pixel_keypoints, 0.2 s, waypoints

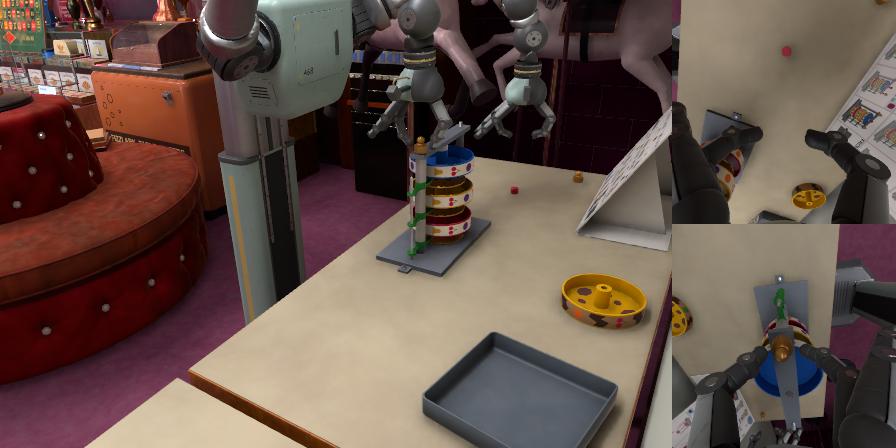R 168 -165 1074, 8 88 46, -79 -22 57, 36, tips 0 -28 144, 23 101 131, 0 26 146, -23 102 129. L 451 -210 1312, 6 90 43, 96 6 -26, 43, tips 0 31 129, 23 -102 129, 0 -30 131, -23 -103 129. Base. Camera 1385, -6 -90 -43

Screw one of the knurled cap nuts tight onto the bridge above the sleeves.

R582285500599374509567375491t500499500i500502499m500500500r500500500 L688296500t500500500i500500500m500500500r500500500 B500500500
